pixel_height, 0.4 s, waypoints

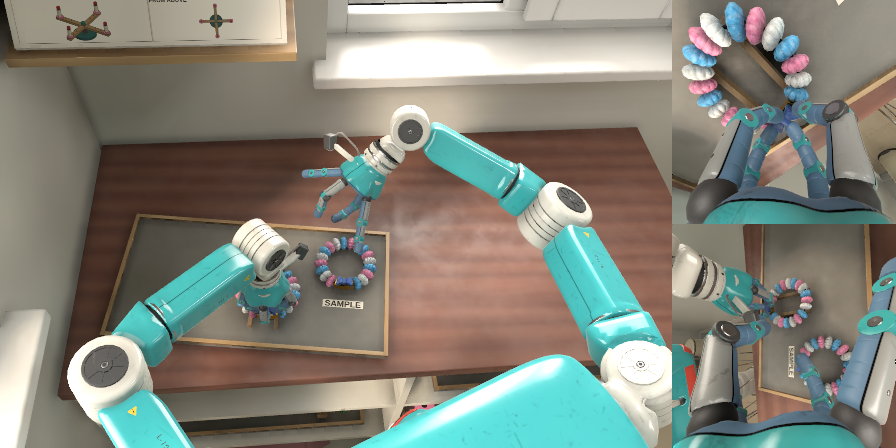R 23 892 643, -62 68 -38, 58 73 36, 40, tips 0 -27 123, 96 0 108, 0 27 123, -92 0 112. L -87 1021 517, -1 100 1, 100 1 -1, 25, tips 0 20 122, 10 0 122, 0 -19 122, -11 0 122. Base. Camera 1080, 3 82 57, 100 -4 0

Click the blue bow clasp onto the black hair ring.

R327214188500500500501t500499500i500500500m500501500r496500496 L266306065500500500485t500491496i486500492m500515493r514500492 B500500500
